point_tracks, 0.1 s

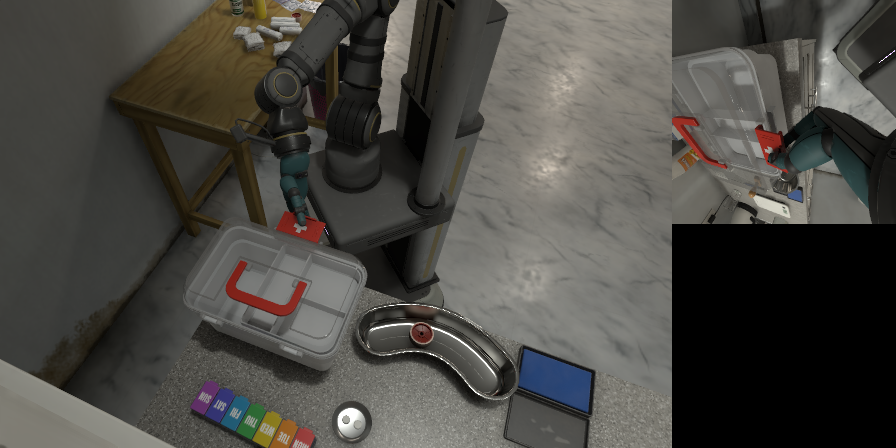R -52 0 704, 27 80 -54, 2 56 83, 0, tips 13 28 104, 15 42 105, 6 37 55. Camera 699, -1 -59 -80
0: (285.8, 167.2, 0.769)
1: (301.1, 219.5, 0.696)
2: (302.2, 226.7, 0.712)
3: (0.013, 0.028, 0.104)
4: (0.015, 0.042, 0.105)
5: (0.006, 0.037, 0.055)

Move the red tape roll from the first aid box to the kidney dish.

0: (286.3, 169.0, 0.773)
1: (301.5, 220.7, 0.699)
2: (302.5, 227.9, 0.715)
3: (0.014, 0.034, 0.103)
4: (0.015, 0.036, 0.103)
5: (0.005, 0.037, 0.056)
